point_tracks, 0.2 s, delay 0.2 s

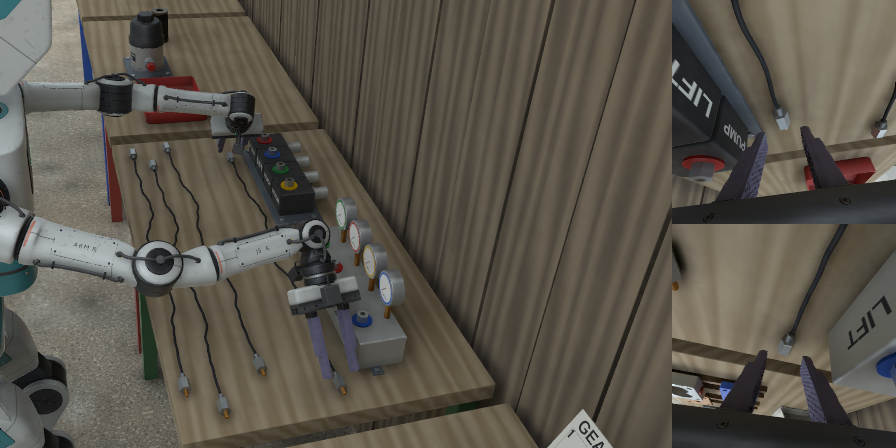R 8 275 1583, 22 98 -5, 89 -18 42, 46. L -285 -210 2261, -22 28 93, -96 8 -25, 46. Base. Camera 1144, 9 -83 -55
0: (325.4, 305.8, 1.589)
1: (323.5, 372.1, 1.569)
2: (354.4, 363.3, 1.597)
10: (234.7, 128.4, 2.149)
11: (217.6, 146.1, 2.253)
12: (241.9, 144.8, 2.269)
base: (0.000, 0.000, 0.000)

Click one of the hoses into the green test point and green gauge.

0: (325.6, 313.6, 1.596)
1: (323.6, 379.7, 1.578)
2: (354.4, 370.8, 1.605)
10: (236.0, 128.1, 2.171)
11: (218.9, 153.0, 2.264)
12: (240.9, 151.0, 2.284)
